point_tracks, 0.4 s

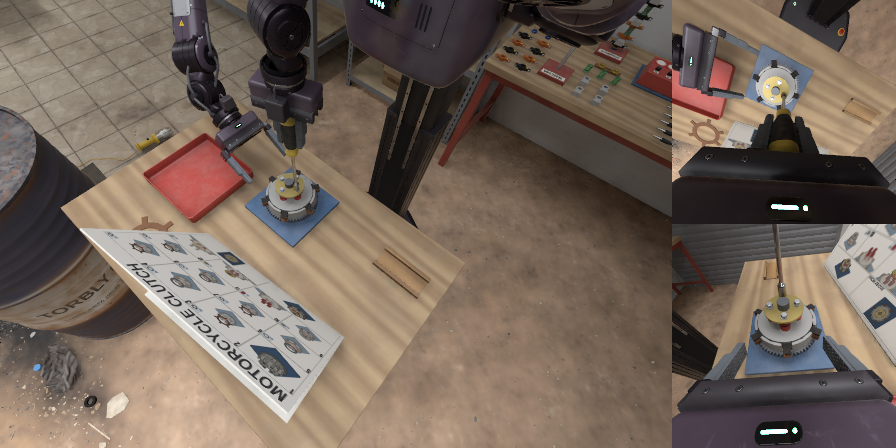R -175 -149 757, 61 75 24, -66 65 -38, 110. L -86 -164 578, -5 48 87, 93 33 -13, 29. Base. Camera 1539, 4 -47 -88
0: (231.9, 123.8, 0.729)
1: (283.7, 149.1, 0.782)
2: (245.2, 179.1, 0.733)
10: (284.3, 81.0, 0.473)
11: (302.1, 140.9, 0.574)
12: (278.6, 133.4, 0.581)
base: (0.000, 0.000, 0.000)

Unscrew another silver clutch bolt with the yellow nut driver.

0: (231.9, 123.9, 0.729)
1: (283.7, 149.2, 0.782)
2: (245.2, 179.2, 0.733)
10: (281.0, 79.7, 0.470)
11: (293.6, 134.8, 0.577)
12: (283.5, 137.7, 0.573)
